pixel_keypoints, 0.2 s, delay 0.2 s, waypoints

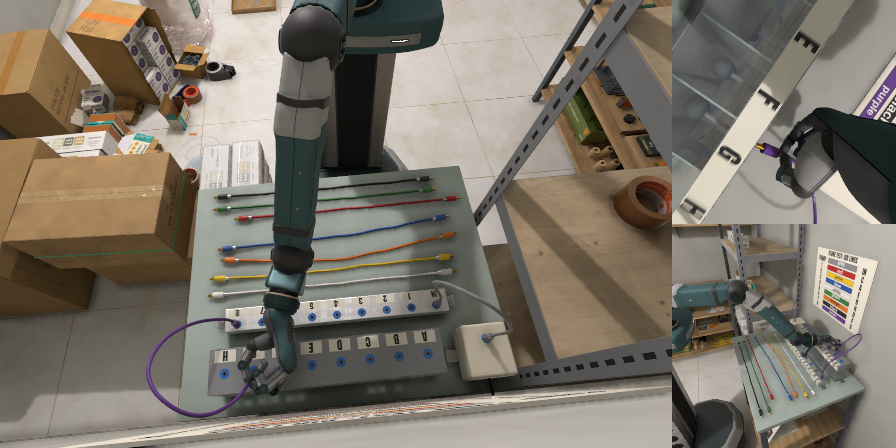R -156 278 633, -74 67 -9, 65 67 -35, 0, tips 12 40 106, 19 55 108, 6 44 69. Base. Camera 827, -3 -44 -90

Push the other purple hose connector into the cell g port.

R460659501406723505412737505t506505498i500496498m500500500 B500500500
